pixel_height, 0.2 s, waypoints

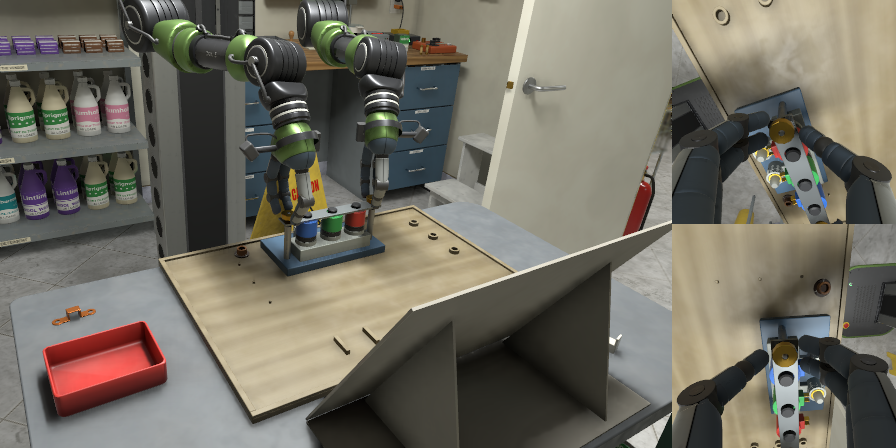R -50 405 836, -3 100 5, -55 -5 84, 28, tips 0 -23 145, 12 22 147, -12 23 146. L 97 405 924, 0 100 0, 11 0 -99, 28, tips 0 23 145, 12 -22 147, -12 -22 147. Base. Camera 523, 3 45 89, 100 -7 0

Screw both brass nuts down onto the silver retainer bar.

R288209117499504501492t500504500i500495500m500496500 L373193118501503500491t500496500i500505500m500505500 B500500500
